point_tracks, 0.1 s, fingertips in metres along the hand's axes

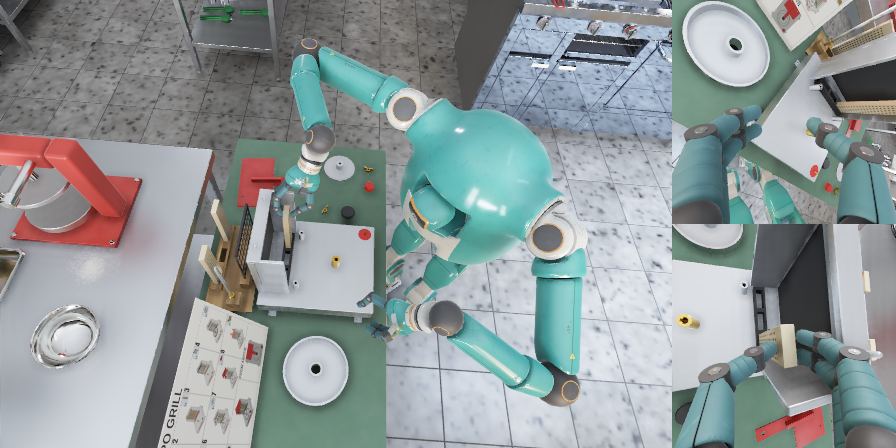R -134 -36 1046, -41 74 53, -91 -27 -32, 19, tips 0 -16 143, 12 21 147, -12 19 146. L 82 236 962, -64 16 75, -43 -89 -17, 50, tips 0 34 146, 12 -33 147, -12 -33 147. Base. Camera 1174, 5 -48 -88
0: (303.1, 175.7, 0.983)
1: (294.0, 212.2, 1.053)
2: (280.7, 208.2, 1.040)
3 thumb: (0.000, -0.016, 0.143)
4 index: (0.012, 0.021, 0.147)
5 middle: (-0.012, 0.019, 0.146)
10: (403.0, 315.8, 0.872)
11: (361.2, 303.2, 0.956)
12: (372.3, 326.2, 0.968)
13 thumb: (0.000, 0.034, 0.146)
14 index: (0.012, -0.033, 0.147)
15 middle: (-0.012, -0.033, 0.147)
base: (0.000, 0.000, 0.000)

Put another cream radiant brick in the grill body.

0: (303.1, 173.6, 0.975)
1: (294.5, 210.7, 1.046)
2: (280.0, 206.4, 1.032)
3 thumb: (0.000, -0.019, 0.145)
5 middle: (-0.012, 0.020, 0.146)
10: (403.0, 315.8, 0.872)
11: (361.1, 303.2, 0.956)
12: (372.3, 326.2, 0.968)
